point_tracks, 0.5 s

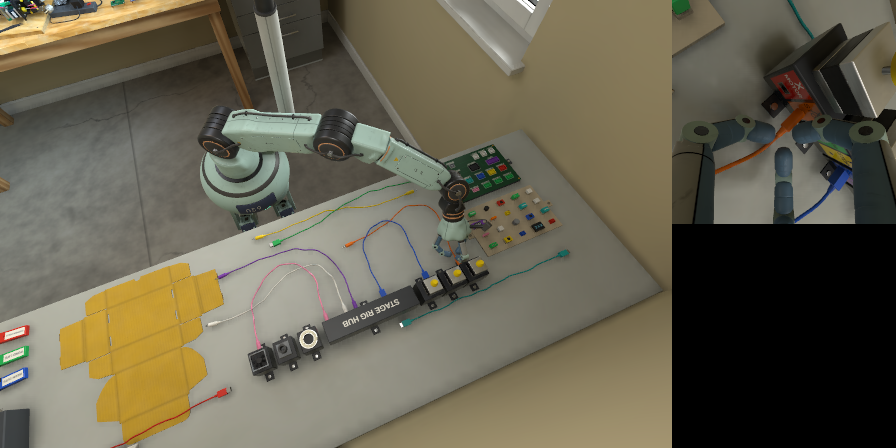R 377 103 1023, 23 82 52, -72 50 -48, 19, tips 0 -18 132, 15 9 132, -15 8 132. Base. Camera 1019, -4 -44 -90
0: (452.8, 224.3, 0.960)
1: (457.5, 252.0, 1.032)
2: (450.7, 258.9, 1.014)
3: (0.000, -0.018, 0.132)
4: (0.015, 0.009, 0.132)
5: (-0.015, 0.008, 0.132)
base: (0.000, 0.000, 0.000)

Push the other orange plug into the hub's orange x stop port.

0: (438.5, 225.1, 0.928)
1: (449.4, 242.6, 1.016)
2: (439.8, 252.6, 1.009)
3: (0.000, -0.021, 0.132)
4: (0.018, 0.011, 0.133)
5: (-0.018, 0.010, 0.132)
